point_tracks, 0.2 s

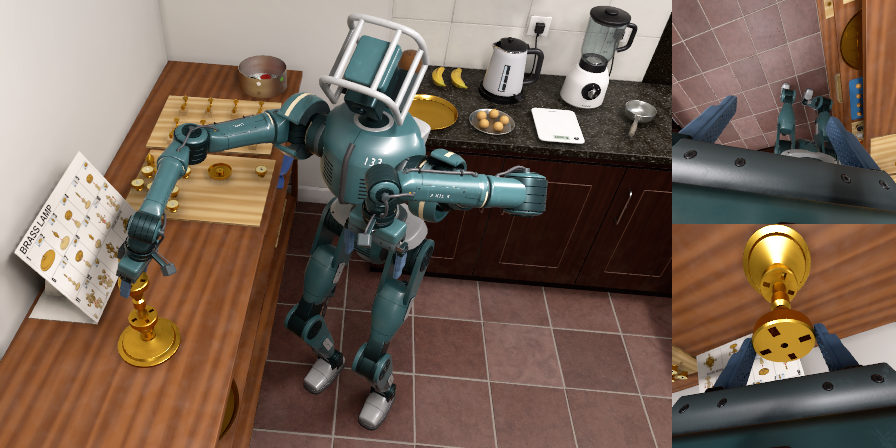R -488 137 1518, -34 62 71, -29 65 -70, 72. L 79 76 1335, -4 73 68, -82 -42 39, 110. Base. Camera 1407, 4 -73 -68
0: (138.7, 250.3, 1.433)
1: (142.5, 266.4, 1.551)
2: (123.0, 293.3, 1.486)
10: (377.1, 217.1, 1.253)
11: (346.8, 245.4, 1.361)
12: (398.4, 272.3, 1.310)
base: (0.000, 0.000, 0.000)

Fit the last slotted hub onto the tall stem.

0: (139.2, 251.8, 1.437)
1: (141.9, 269.1, 1.551)
2: (124.5, 293.2, 1.493)
10: (377.3, 217.1, 1.253)
11: (347.0, 245.4, 1.361)
12: (398.5, 272.3, 1.310)
